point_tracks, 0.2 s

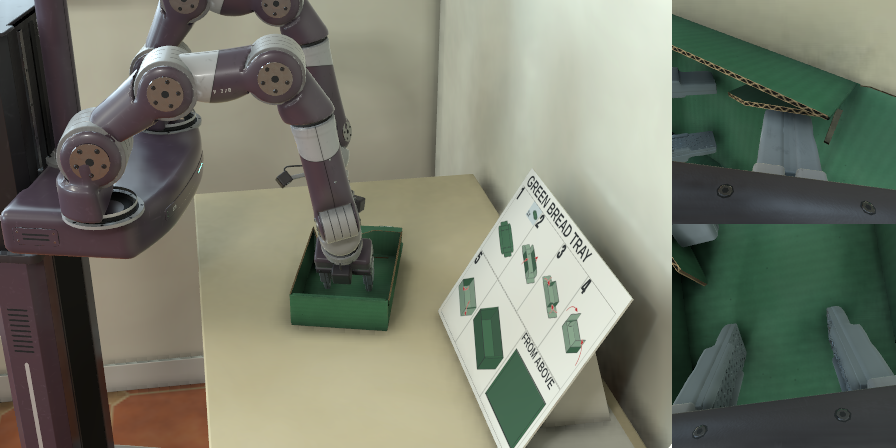R 22 102 1906, 9 48 87, 99 5 -13, 64. L -15 49 1990, -3 100 -5, 13 5 99, 0. Base. Camera 980, -1 -89 -46
0: (341.8, 248.7, 1.802)
1: (324.4, 278.2, 1.912)
2: (370.7, 280.8, 1.901)
10: (328.6, 185.6, 1.996)
11: (327.6, 249.4, 2.000)
12: (326.1, 249.1, 1.980)
base: (0.000, 0.000, 0.000)

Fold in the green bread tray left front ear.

0: (341.7, 251.5, 1.805)
1: (324.5, 281.6, 1.915)
2: (370.6, 283.9, 1.904)
10: (339.6, 174.7, 2.025)
11: (338.9, 237.5, 2.035)
12: (337.5, 237.5, 2.014)
